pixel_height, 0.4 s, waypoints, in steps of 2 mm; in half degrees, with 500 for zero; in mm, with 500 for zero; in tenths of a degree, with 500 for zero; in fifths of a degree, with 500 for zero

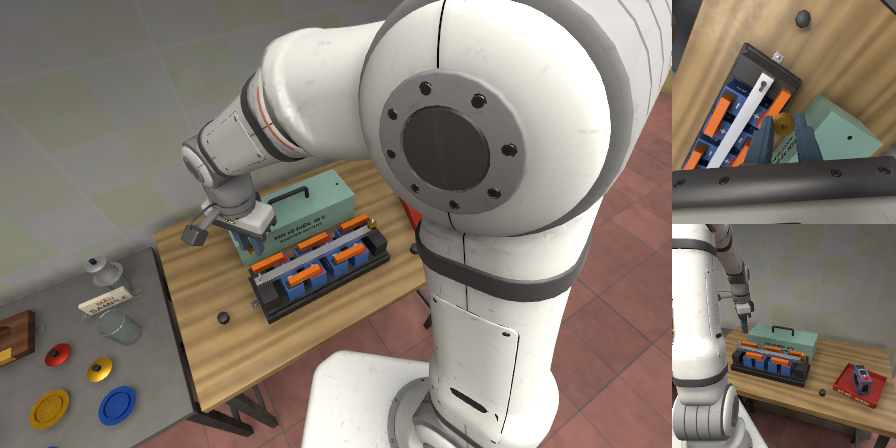R -162 503 332, 0 100 1, -93 -1 37, 21. Base. Head 8 53. Camera 1410, 0 79 61, 100 0 0

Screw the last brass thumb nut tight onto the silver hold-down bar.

R255265448500445500479 B500500500 E499500
